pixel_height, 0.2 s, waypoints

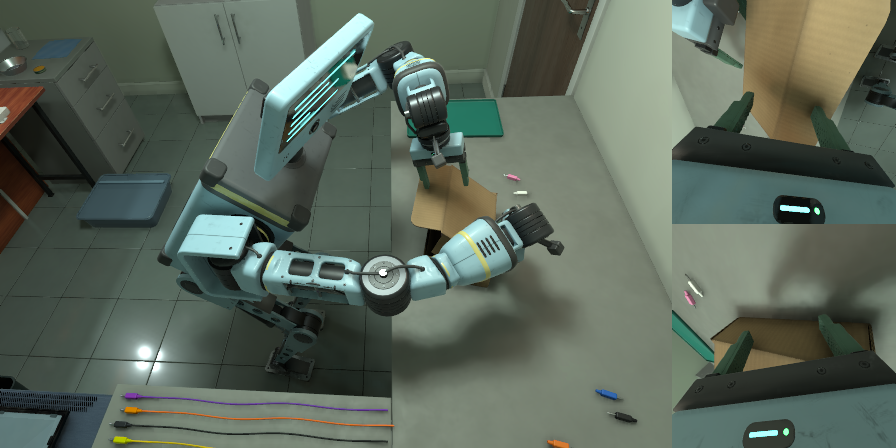R 327 866 642, 3 89 46, -23 46 -86, 92. L 194 727 730, 27 96 -7, -93 28 25, 80. Base. Camera 927, -7 76 65, 100 9 0

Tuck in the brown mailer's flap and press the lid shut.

R498243060500502500500 L446184189499502493500 B500500500
